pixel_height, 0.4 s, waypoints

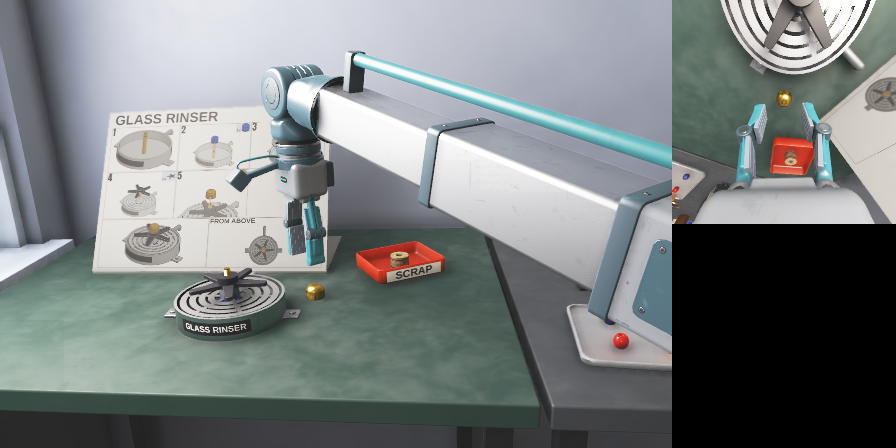R -61 284 808, 0 100 0, -51 0 86, 46. Base. Camera 362, -2 29 96, 100 6 0

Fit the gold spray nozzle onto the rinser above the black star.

R313270043500500500500
